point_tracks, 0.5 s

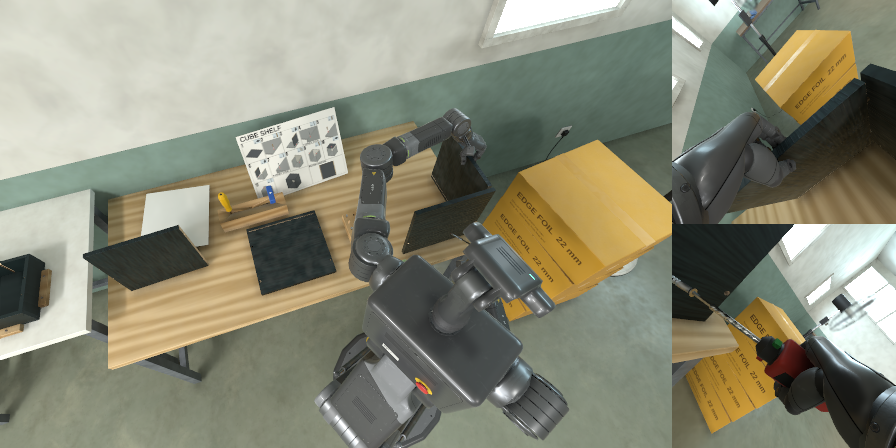R 598 148 1278, 44 27 86, 55 -84 -1, 0, tips 17 36 120, 21 50 121, 5 43 119, -12 47 119, -28 83 109. L 486 -232 1302, -2 49 87, -98 17 -11, 8, tips 16 -32 124, 21 -56 125, 6 -54 126, -12 -53 121, -27 -52 108. Base. Camera 2033, -2 -51 -86
0: (498.8, 257.6, 1.175)
1: (498.6, 266.2, 1.278)
2: (501.6, 261.6, 1.278)
3: (0.017, 0.036, 0.120)
4: (0.021, 0.050, 0.121)
5: (0.005, 0.043, 0.119)
6: (-0.012, 0.047, 0.119)
7: (-0.028, 0.083, 0.109)
10: (478.7, 137.0, 1.197)
11: (463.1, 160.6, 1.300)
12: (470.3, 159.4, 1.303)
13: (0.016, -0.032, 0.124)
14: (0.021, -0.056, 0.125)
15: (0.006, -0.054, 0.126)
16: (-0.012, -0.053, 0.121)
17: (-0.027, -0.052, 0.108)
base: (0.000, 0.000, 0.000)

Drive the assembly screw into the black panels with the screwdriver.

0: (507.9, 260.0, 1.185)
1: (498.9, 273.5, 1.288)
2: (503.1, 270.3, 1.290)
3: (0.021, 0.065, 0.107)
4: (0.019, 0.026, 0.107)
6: (-0.011, 0.044, 0.118)
7: (-0.028, 0.082, 0.110)
10: (479.0, 136.6, 1.195)
11: (464.3, 160.1, 1.298)
12: (469.4, 159.3, 1.300)
13: (0.017, -0.077, 0.098)
14: (0.019, -0.030, 0.111)
15: (0.005, -0.042, 0.119)
16: (-0.012, -0.048, 0.119)
